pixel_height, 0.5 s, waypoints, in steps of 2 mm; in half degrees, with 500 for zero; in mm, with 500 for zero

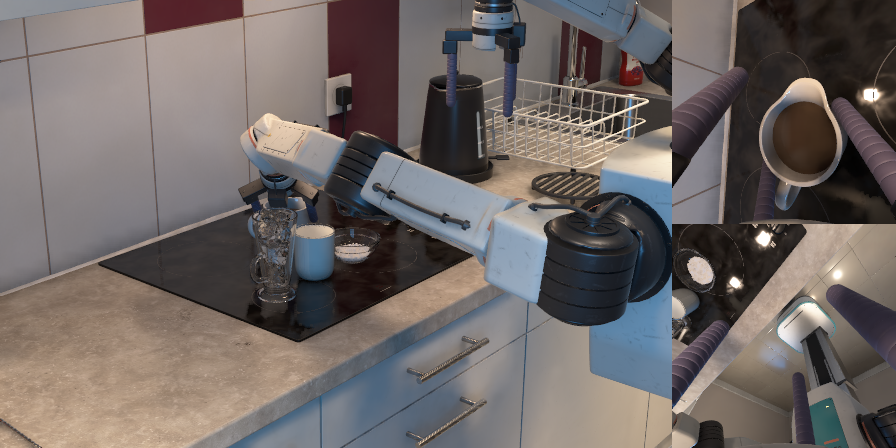R 260 449 1848, 0 100 0, 66 0 75, 116. L -98 676 1989, 8 68 73, 83 36 -43, 101. Camera 1655, 0 34 94, 100 1 0

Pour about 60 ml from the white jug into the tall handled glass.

R489101603500500500500 L268180517500506500488
